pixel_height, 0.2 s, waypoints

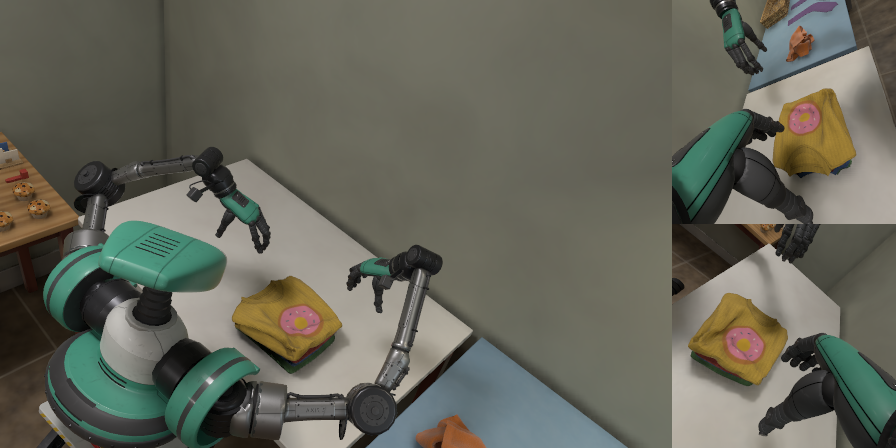R 243 936 920, -1 100 -1, -71 0 70, 79, tips 15 -1 126, 21 92 125, 4 94 125, -12 95 122, -28 91 109. L -82 914 1037, 0 100 -1, -96 1 29, 96, tips 15 13 123, 21 -104 125, 4 -106 126, -12 -107 122, -28 -103 103. Base. Camera 1197, 11 61 78, 98 -18 0

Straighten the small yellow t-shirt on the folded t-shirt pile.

R360291249499498500488t500504499i500494500m500489500r500489500l500494501 L240240283t500500500i500498500m500500500r500500500l500499500 B500500500
